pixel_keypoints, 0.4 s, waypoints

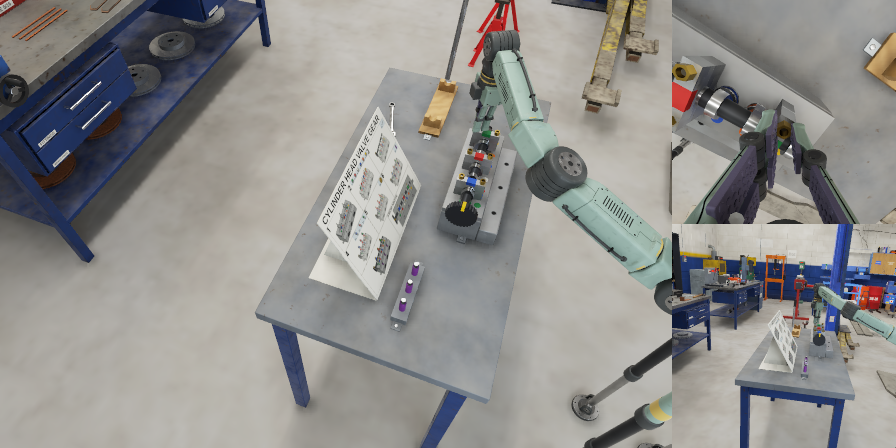R 409 -287 1363, 2 61 80, -17 -78 60, 12. Base. Camera 1107, -3 -60 -80

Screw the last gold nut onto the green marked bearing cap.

R651298499639352503645346496
